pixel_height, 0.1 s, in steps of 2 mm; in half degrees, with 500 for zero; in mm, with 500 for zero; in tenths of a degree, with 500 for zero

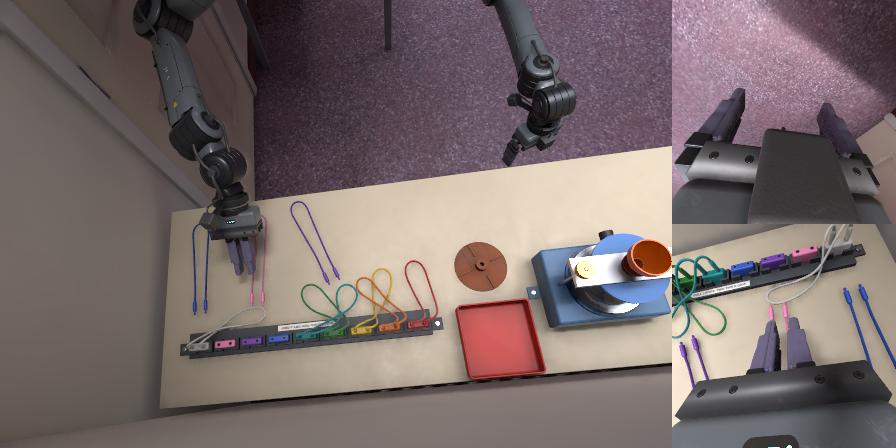R -288 803 221, 5 64 -76, -100 0 -6, 14. L 375 1009 566, 0 100 0, -90 0 -44, 94. Base. Camera 1638, -12 93 35, 99 12 0

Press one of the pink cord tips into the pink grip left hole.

R244268417500500500500 L524151315 B500500500
